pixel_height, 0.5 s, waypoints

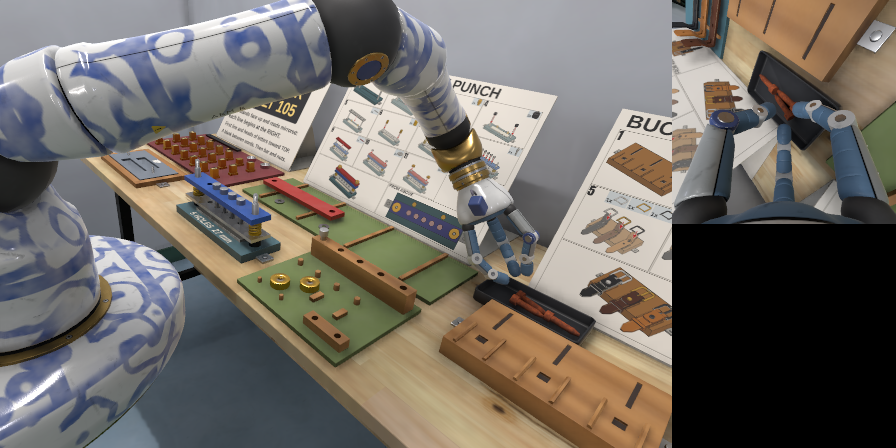R 312 325 556, 47 74 -48, -46 67 58, 23, tips 0 -19 146, 17 10 147, -17 10 147. Base. Camera 386, 4 44 90, 99 -10 0

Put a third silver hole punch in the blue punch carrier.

R446228104533518516500t500500500i501500500m500500500 B500500500
